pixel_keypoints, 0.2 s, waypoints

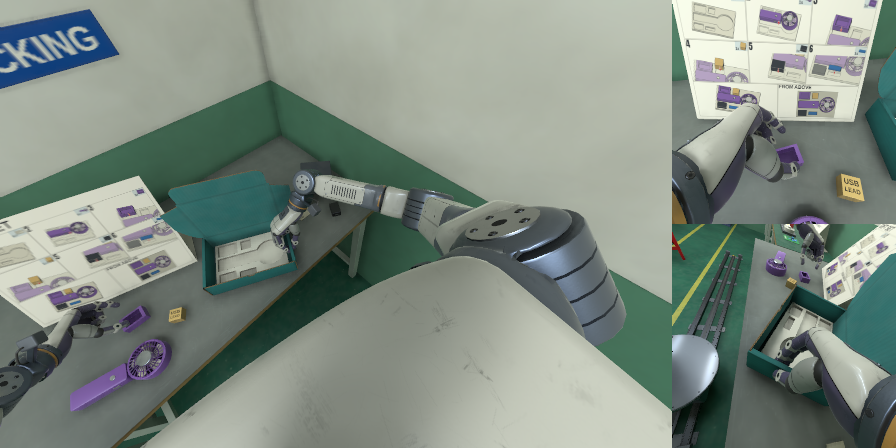R -146 71 748, 11 76 64, -93 31 -21, 3, tips 17 38 124, 25 56 125, 10 55 125, -10 43 56, -22 42 51. L -578 240 618, 43 7 90, 72 58 -38, 34, tips 15 -13 125, 15 -80 126, 6 -44 74, -10 -40 66, -21 -39 60. Base. Camera 1517, 0 -56 -83

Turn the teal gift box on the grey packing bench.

R441486503455527504451529505t502540476i494478489m495484491r500500500l500500500 L213656500285643502279624497t500500500i500500500m500500500r500500500l500500500 B500500500
